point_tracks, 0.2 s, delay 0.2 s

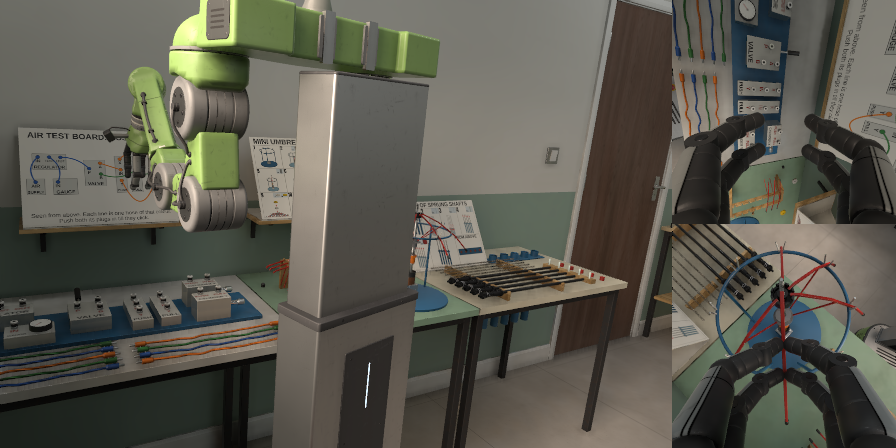R 191 -76 1801, 39 92 8, -27 19 -94, 0, tips 18 -7 146, 18 7 146, -18 8 146, -18 -7 146. L -512 -117 1350, -28 82 50, -50 -57 65, 40, tips 18 28 147, 18 -28 146, -18 -28 147, -18 28 146. Base. Camera 639, 7 -97 -22
0: (377.0, 168.8, 1.792)
1: (390.9, 200.5, 1.810)
2: (389.9, 201.4, 1.791)
3: (0.018, -0.007, 0.146)
4: (0.018, 0.007, 0.146)
5: (-0.018, 0.008, 0.146)
6: (-0.018, -0.007, 0.146)
10: (141.4, 136.0, 1.290)
11: (134.2, 172.0, 1.370)
12: (140.0, 183.9, 1.330)
13: (0.018, 0.028, 0.147)
14: (0.018, -0.028, 0.146)
15: (-0.018, -0.028, 0.147)
16: (-0.018, 0.028, 0.146)
base: (0.000, 0.000, 0.000)

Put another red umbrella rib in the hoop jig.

0: (378.1, 177.0, 1.796)
1: (392.0, 208.5, 1.815)
2: (391.0, 209.5, 1.796)
3: (0.018, 0.007, 0.139)
4: (0.018, -0.013, 0.136)
5: (-0.018, -0.010, 0.137)
6: (-0.018, 0.012, 0.136)
10: (141.3, 136.0, 1.290)
11: (134.2, 172.0, 1.369)
12: (140.0, 183.9, 1.330)
